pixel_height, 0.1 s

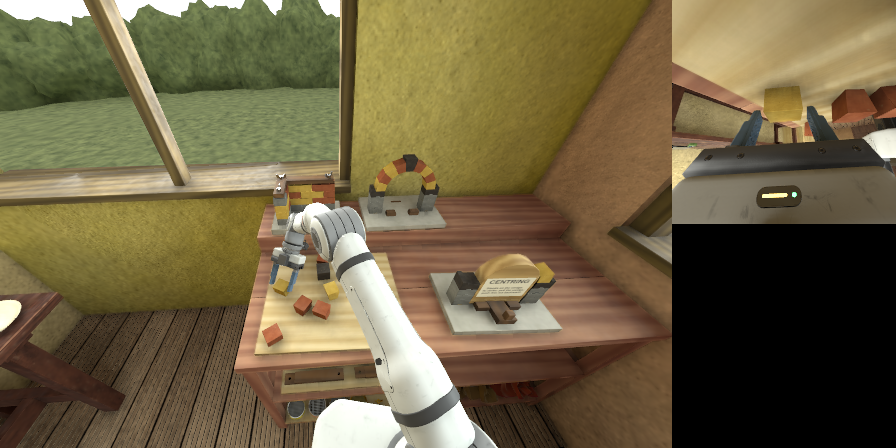R -195 700 514, -28 76 -59, 91 0 -42, 65. Base. Head 8 39. Camera 753, 0 63 77, 100 0 0

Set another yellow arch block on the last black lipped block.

R281286038500500500500 B500500500
